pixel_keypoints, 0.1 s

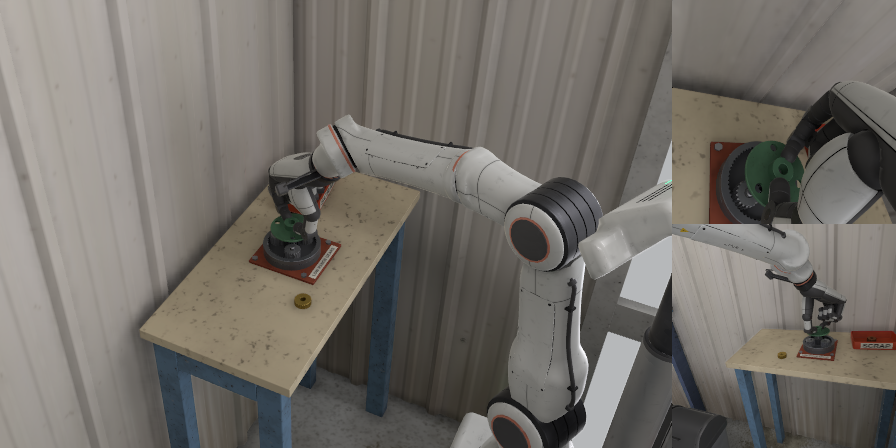R -82 3 1641, -3 76 64, -54 -55 63, 11, tips 24 41 155, 25 84 156, 9 64 89, -14 60 80, -31 60 72. Camera 1880, 2 -76 -65

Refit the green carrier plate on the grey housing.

R456434505460512507454503503t502514495i502488494m500500500r500500500l501499501
